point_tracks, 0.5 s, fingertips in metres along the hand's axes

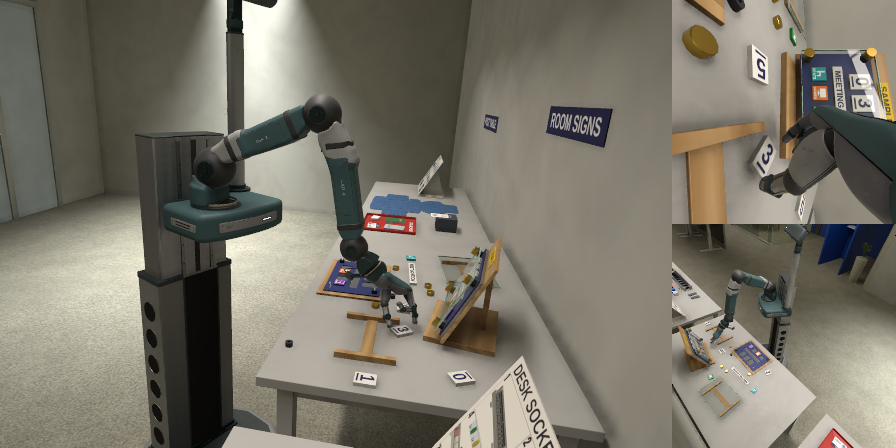R 178 260 1185, 14 96 -23, 93 -5 36, 39, tips 15 9 124, 15 84 125, 6 43 74. Base. Camera 606, 5 -96 -28
0: (393.6, 275.7, 1.213)
1: (391.5, 321.3, 1.174)
2: (410.9, 318.4, 1.195)
3 thumb: (0.015, 0.009, 0.124)
4 index: (0.015, 0.084, 0.125)
5 middle: (0.006, 0.043, 0.074)
base: (0.000, 0.000, 0.000)

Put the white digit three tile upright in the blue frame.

0: (393.1, 282.9, 1.218)
1: (390.9, 328.6, 1.179)
2: (410.4, 325.6, 1.200)
4 index: (0.015, 0.085, 0.125)
